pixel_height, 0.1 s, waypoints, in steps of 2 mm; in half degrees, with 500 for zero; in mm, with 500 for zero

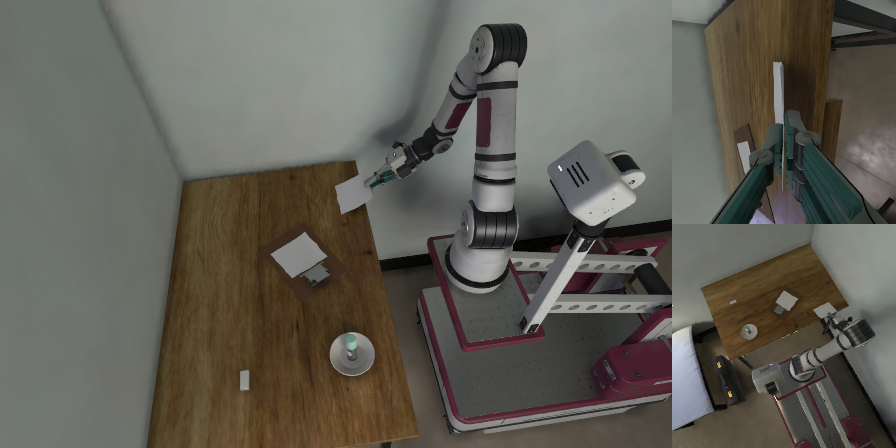R 49 973 965, -81 57 -12, 57 82 7, 1. Camera 1778, -5 77 64, 100 6 0

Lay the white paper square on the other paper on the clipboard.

R363170436500491500499
